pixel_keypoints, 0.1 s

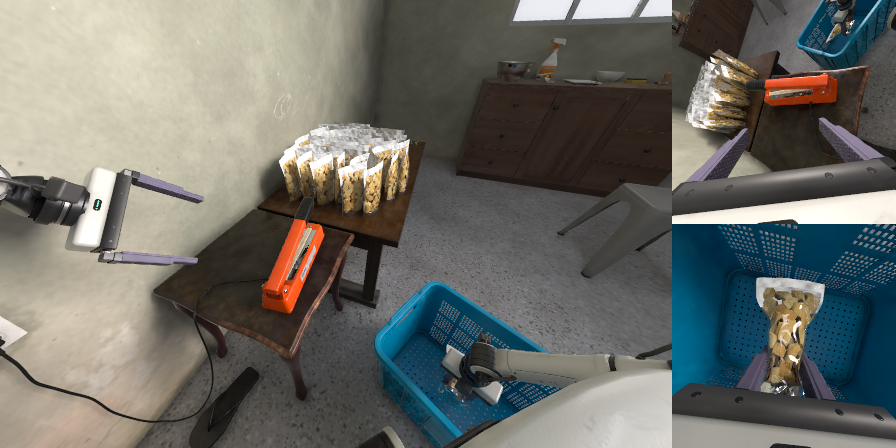R 362 498 680, 9 73 68, 70 43 -57, 49. L -308 10 480, 52 22 83, 9 95 -31, 128. Head -23 38. Camera 1000, 0 -79 -61

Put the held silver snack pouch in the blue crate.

R625744539605744531624769541 L283484500353556500360458500
